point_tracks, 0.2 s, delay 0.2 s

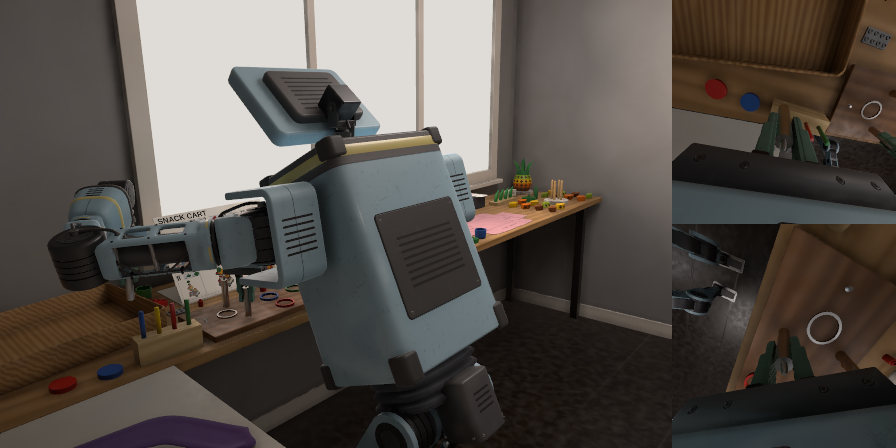R -251 206 1415, 4 98 21, -99 0 17, 19. L -512 134 1235, 4 97 23, 74 -18 65, 19. Base. Camera 584, -4 -97 -22
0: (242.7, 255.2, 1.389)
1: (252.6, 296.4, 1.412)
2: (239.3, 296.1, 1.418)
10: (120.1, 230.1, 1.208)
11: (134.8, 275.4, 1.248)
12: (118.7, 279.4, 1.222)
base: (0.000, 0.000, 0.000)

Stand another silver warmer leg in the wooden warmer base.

0: (243.0, 254.6, 1.392)
1: (249.7, 296.8, 1.406)
2: (242.9, 294.4, 1.427)
10: (120.3, 229.9, 1.208)
11: (133.4, 275.6, 1.246)
12: (120.5, 278.8, 1.225)
